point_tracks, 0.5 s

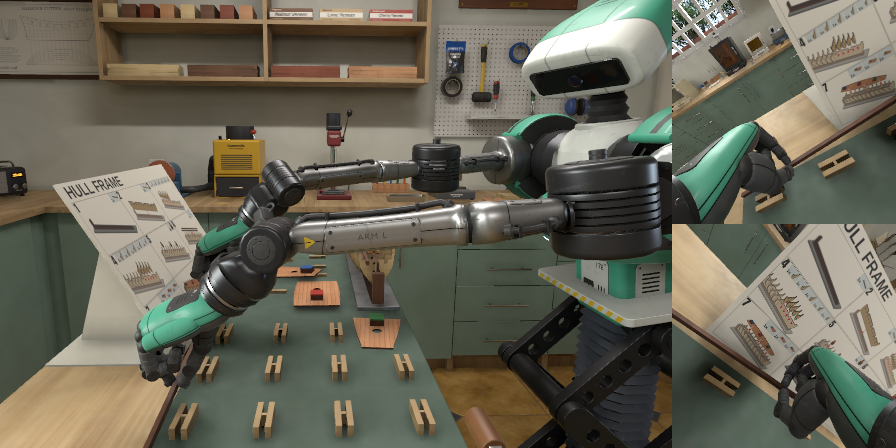R -203 115 804, -6 93 35, -100 -5 -5, 0, tips 17 37 106, 19 54 108, 7 46 63, -10 43 56, -22 42 51. L -193 187 558, -11 93 35, 99 9 7, 0, tips 15 -40 124, 17 -56 125, 6 -43 70, -10 -40 62, -21 -39 56. Base. Camera 335, 1 -98 -19
0: (217.4, 224.7, 0.762)
1: (225.1, 288.8, 0.805)
2: (213.6, 288.3, 0.804)
3: (0.017, 0.037, 0.106)
4: (0.019, 0.054, 0.108)
5: (0.007, 0.046, 0.063)
6: (-0.010, 0.043, 0.056)
7: (-0.022, 0.042, 0.051)
10: (175.4, 289.7, 0.516)
11: (184.6, 377.2, 0.559)
12: (167.8, 376.0, 0.557)
13: (0.015, -0.040, 0.124)
14: (0.017, -0.056, 0.125)
15: (0.006, -0.043, 0.070)
16: (-0.010, -0.040, 0.062)
17: (-0.021, -0.039, 0.056)
base: (0.000, 0.000, 0.000)

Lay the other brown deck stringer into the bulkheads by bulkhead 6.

0: (217.5, 220.0, 0.761)
1: (225.3, 284.4, 0.804)
2: (213.7, 284.0, 0.803)
3: (0.018, 0.042, 0.104)
4: (0.020, 0.049, 0.105)
5: (0.007, 0.045, 0.063)
10: (175.4, 282.2, 0.515)
11: (184.5, 370.5, 0.558)
12: (167.8, 369.3, 0.556)
13: (0.016, -0.048, 0.121)
14: (0.018, -0.047, 0.122)
15: (0.006, -0.043, 0.065)
16: (-0.010, -0.041, 0.057)
17: (-0.021, -0.040, 0.053)
